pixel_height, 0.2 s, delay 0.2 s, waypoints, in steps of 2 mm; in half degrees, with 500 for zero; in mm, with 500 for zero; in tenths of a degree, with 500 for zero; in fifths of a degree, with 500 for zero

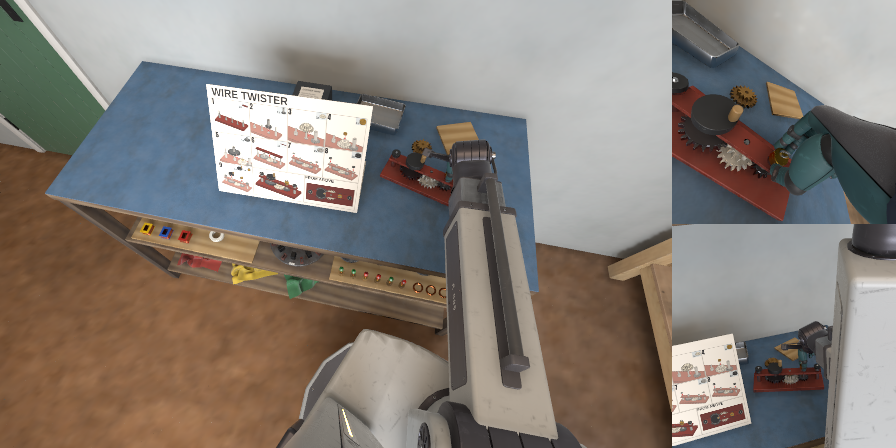R 324 741 537, 0 100 -1, 48 1 88, 18, tips 14 30 122, 23 62 123, 6 62 123, -8 29 64, -17 31 56. Base. Head 34 63. Camera 1663, 0 89 45, 100 0 0

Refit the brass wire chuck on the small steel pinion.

R450172461500500499499t500499500i500501500m500500499r500500500l501500501 B500500500
